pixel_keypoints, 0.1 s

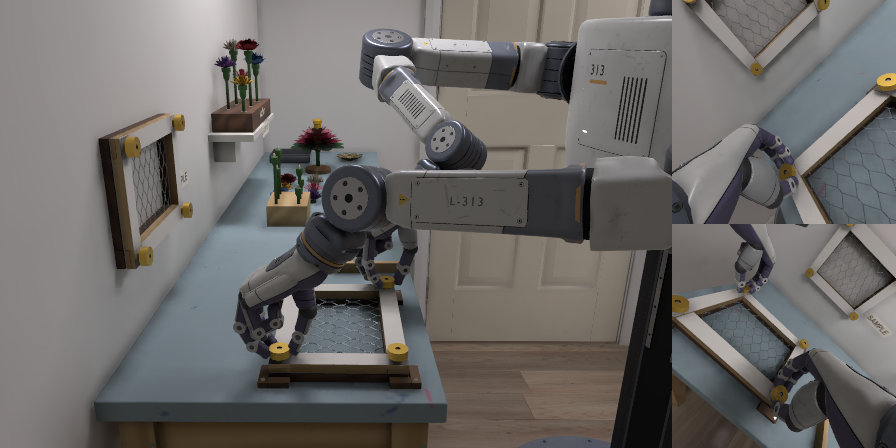R 79 84 868, 1 95 32, -99 4 -11, 17, tips 15 30 124, 25 61 125, 7 62 125, -10 43 56, -22 42 51. L -70 147 680, 1 95 32, 99 5 -16, 16, tips 17 -29 124, 24 -58 124, 6 -61 125, -10 -43 56, -22 -42 51. Base. Camera 399, 0 -95 -32

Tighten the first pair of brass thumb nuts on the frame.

R551469500556577499543579501t506526490i497488496m500489495r500499500l500500500 L437542500450679501433677498t494476491i498510496m500511496r500501500l501501501 B500500500
